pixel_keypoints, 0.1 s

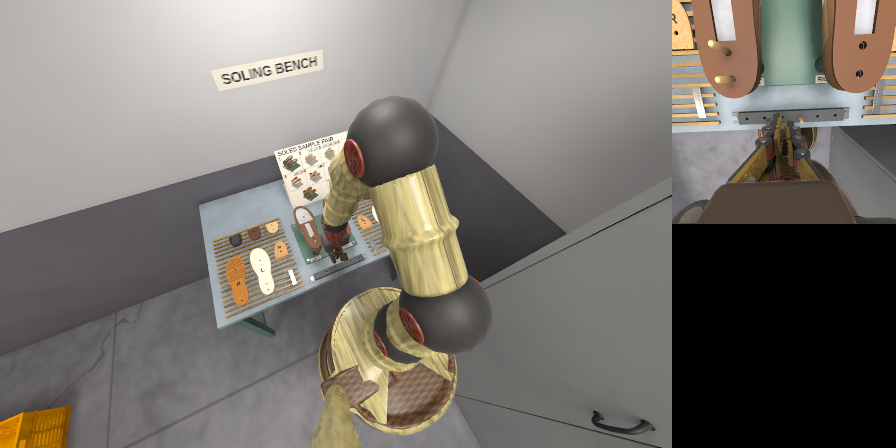R -5 132 915, -1 52 85, 91 -35 22, 4. Base. Camera 955, 0 -53 -85

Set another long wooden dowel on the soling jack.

R500511464498534469501533466 B500500500
